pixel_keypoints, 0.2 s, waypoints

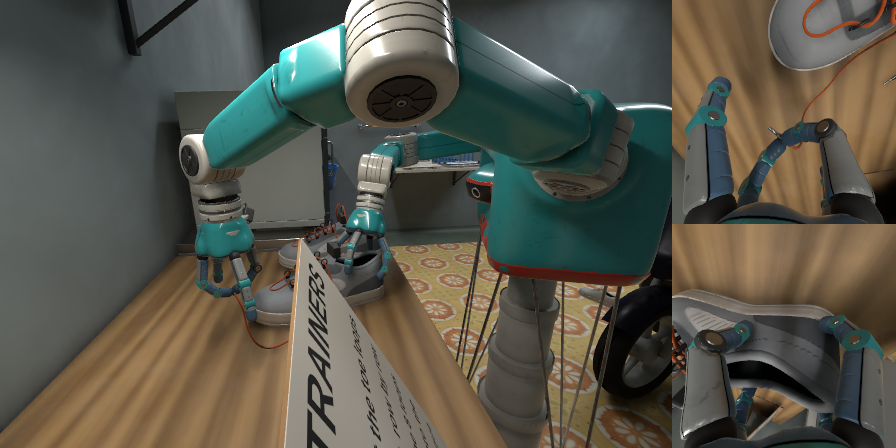R 48 95 690, -18 98 -7, 90 13 -42, 83, tips 0 -50 123, 55 0 123, 0 47 123, -56 0 123. L -164 112 520, 4 96 29, 80 -20 56, 0, tips 0 6 112, 75 0 122, 0 -7 111, -75 0 122. Base. Camera 364, -3 -95 -30

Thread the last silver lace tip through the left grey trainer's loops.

R531483501503561496541572505t501529494i453502488m510454484r536502496 L378523542393623536381628540t500483483i500500501m500525473r500500500 B500500500
